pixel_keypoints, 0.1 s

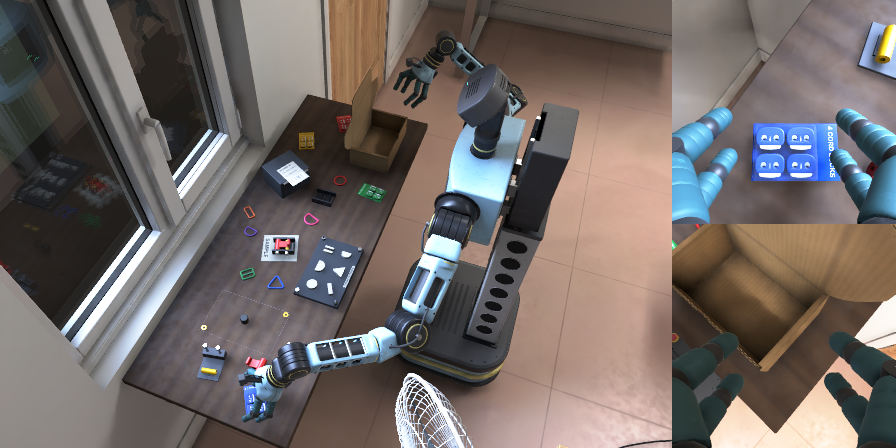R 241 -446 1961, -53 66 53, -35 -74 58, 67, tips 19 -42 131, 19 42 131, -19 42 131, -19 -42 131. L -215 445 1429, -54 59 60, -19 -78 60, 77, tips 19 47 131, 19 -47 131, -19 -47 131, -19 47 131. Base. Camera 1439, -2 -61 -79

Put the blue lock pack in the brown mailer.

R589266500574320498562295502t500500500i500500500m500500500r500500500 L437734508413737507417792507i500500500m500500500
